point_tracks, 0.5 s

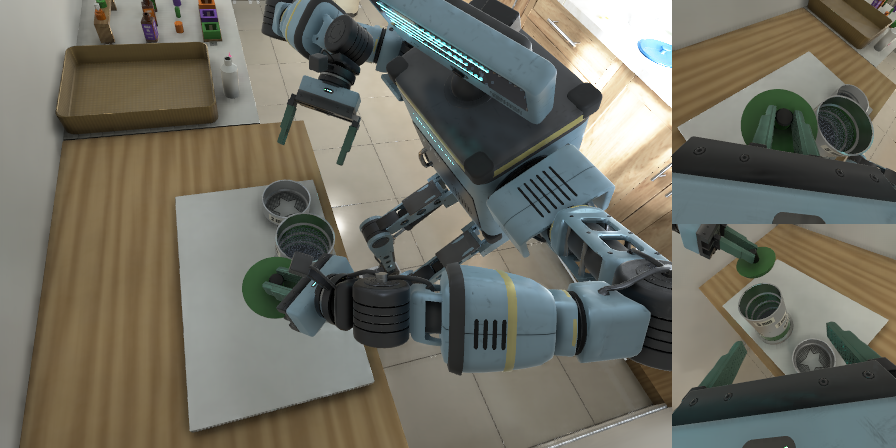R -46 -144 743, -34 94 9, -93 -35 11, 110. L -92 91 619, -71 -7 70, 57 -64 52, 23. Camera 771, 13 -56 -82
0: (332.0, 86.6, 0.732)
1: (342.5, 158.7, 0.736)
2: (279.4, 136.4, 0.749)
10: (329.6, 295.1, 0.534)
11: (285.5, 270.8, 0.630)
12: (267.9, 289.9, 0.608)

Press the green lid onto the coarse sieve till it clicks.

0: (332.1, 86.7, 0.733)
1: (342.5, 158.7, 0.736)
2: (279.5, 136.4, 0.750)
10: (356.5, 257.7, 0.560)
11: (311.5, 239.8, 0.655)
12: (302.9, 247.0, 0.646)
